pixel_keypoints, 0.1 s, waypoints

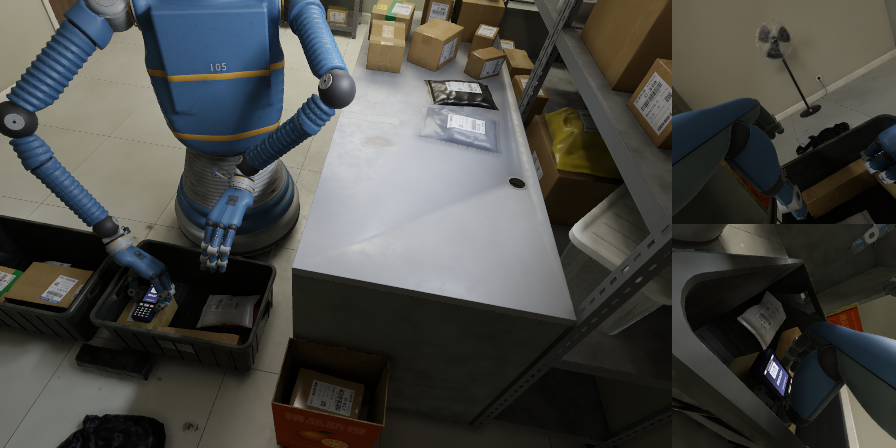R -703 285 1496, -11 95 29, 99 14 -7, 88, tips 26 17 198, 37 131 200, 7 131 199, -22 129 194. L -396 94 1328, -20 90 38, 11 -37 92, 149, tips 27 12 198, 37 -162 200, 7 -162 199, -22 -163 194. Camera 1497, 7 -68 -73

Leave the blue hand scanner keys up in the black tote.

R314567500299607500329615500t500498500i500503500m500503500r500505500 L385492500391526497373556504t500500500i500500500m500500500
